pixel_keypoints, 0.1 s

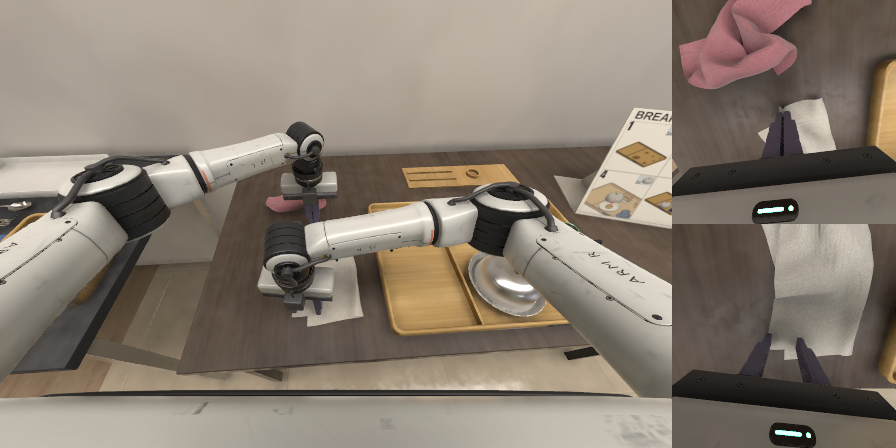R -68 193 520, 1 62 79, 100 6 -5, 46. L -64 -4 650, 0 62 78, 100 -5 4, 2. Base. Head 0 52. Camera 1361, 0 -62 -78

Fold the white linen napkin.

R464593506458622505483625506 L474452501482496501471497500 B500500500 E501500
